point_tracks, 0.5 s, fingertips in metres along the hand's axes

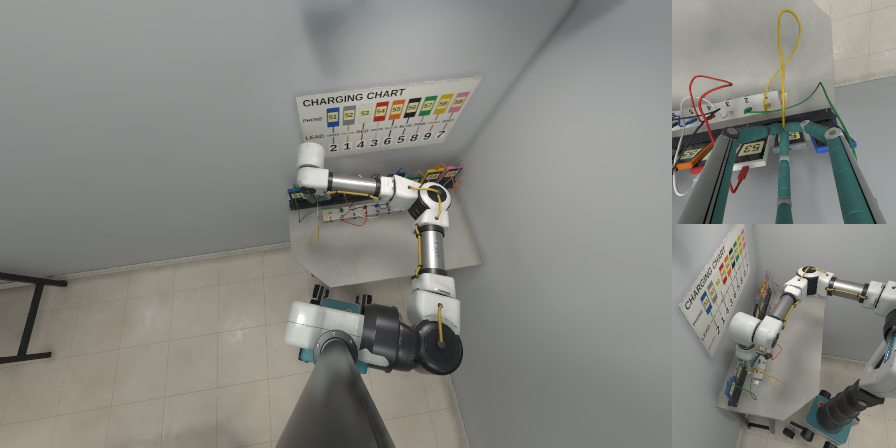R -71 -104 1005, 1 29 96, -84 -52 16, 0, tips 0 -7 200, 6 4 201, -4 3 201. Base. Camera 1078, 0 -36 -93
0: (314.7, 183.9, 0.890)
1: (319.3, 198.2, 1.003)
2: (315.2, 195.8, 1.006)
3 thumb: (0.000, -0.007, 0.200)
4 index: (0.006, 0.004, 0.201)
5 middle: (-0.004, 0.003, 0.201)
base: (0.000, 0.000, 0.000)

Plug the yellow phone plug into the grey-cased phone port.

0: (312.6, 180.2, 0.899)
1: (318.1, 195.8, 1.011)
2: (312.8, 191.9, 1.017)
3 thumb: (0.000, 0.007, 0.195)
4 index: (-0.011, -0.006, 0.194)
5 middle: (0.011, -0.006, 0.194)
